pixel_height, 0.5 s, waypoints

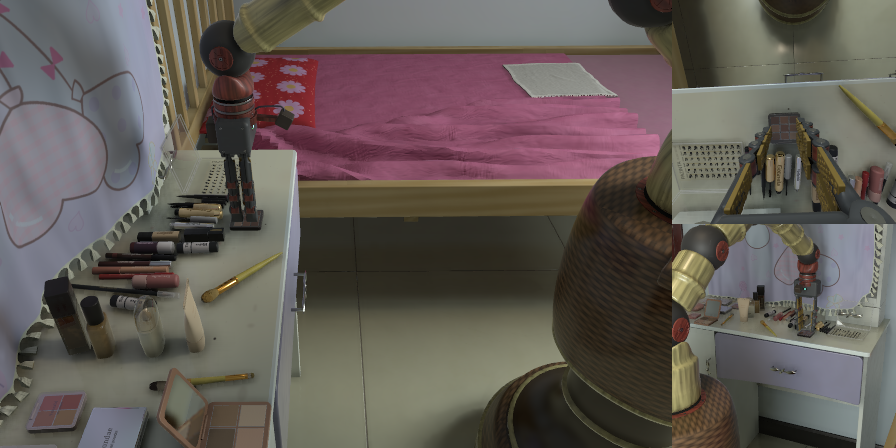R -161 566 829, 0 100 0, 0 0 -100, 40. Camera 607, 0 59 80, 100 0 0

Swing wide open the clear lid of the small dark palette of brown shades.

R245207030500500500500
